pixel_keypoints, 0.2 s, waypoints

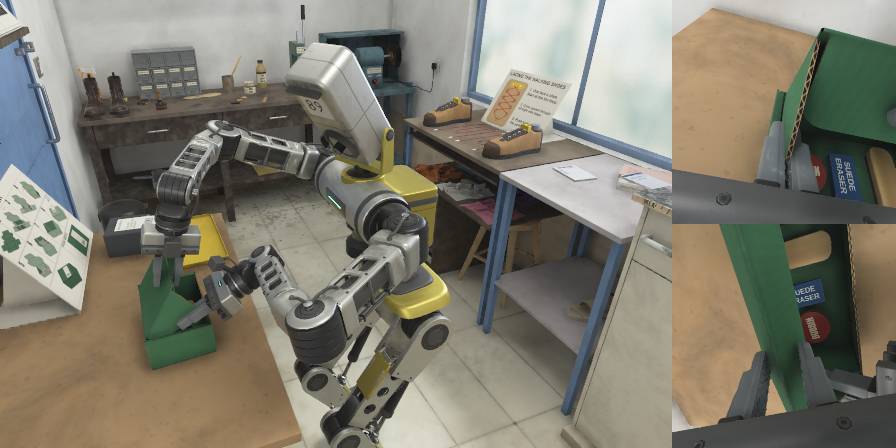R -360 119 996, -22 90 37, 89 3 45, 27. L -317 202 975, -81 58 -10, -40 -43 81, 2. Base. Camera 1563, -1 -88 -48

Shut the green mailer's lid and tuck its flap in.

R336508501320584503341583500 L396591500346634505349650493
